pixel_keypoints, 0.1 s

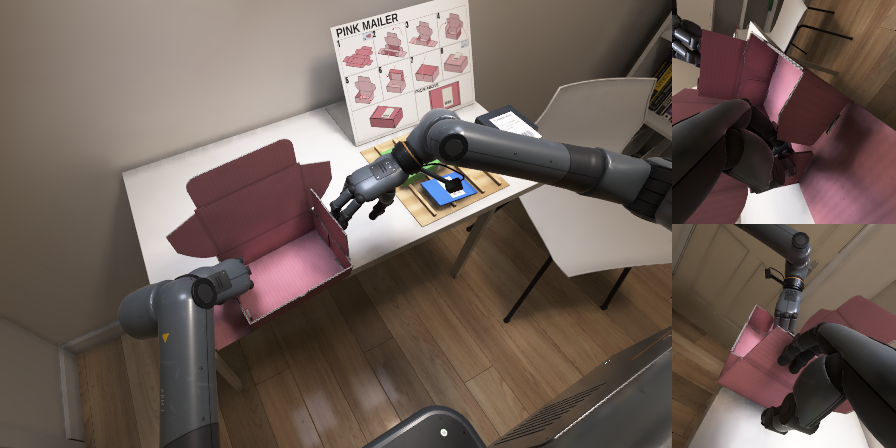R 44 -14 739, -27 59 76, -88 17 -44, 56, tips 17 11 124, 27 83 125, 6 84 125, -13 40 67. L -208 119 747, -25 11 96, -88 38 -27, 0, tips 18 -39 122, 24 -53 124, 6 -52 124, -13 -52 119. Base. Camera 1501, 0 -59 -81

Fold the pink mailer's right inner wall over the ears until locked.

R537435511530492509495501502t500501500i500500500m500500500r500500499 L394593507390593505401585507t506473487i499515493m500511495r500501500 B500500500
